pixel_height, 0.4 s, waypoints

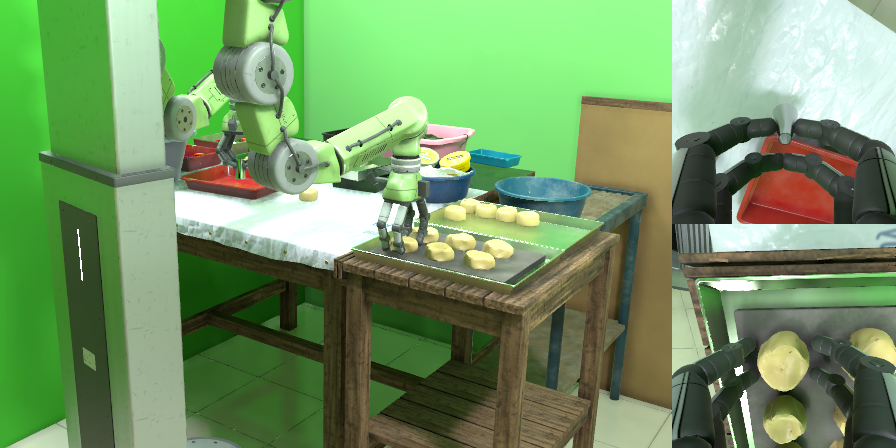R 142 497 1558, 0 100 0, 59 0 81, 55, tips 18 -35 147, 18 35 147, -18 35 147, -18 -35 147. L -232 434 1960, 0 100 0, -98 0 19, 13, tips 18 15 131, 18 -14 131, -18 -6 131, -18 5 131. Base. Camera 530, 0 28 96, 100 -1 0

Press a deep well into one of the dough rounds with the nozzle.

R402237040500500500505t500497500i500503500m500502500r500496500 L242167096500500500487t500493497i500513492m500511494r500489493 B500500500
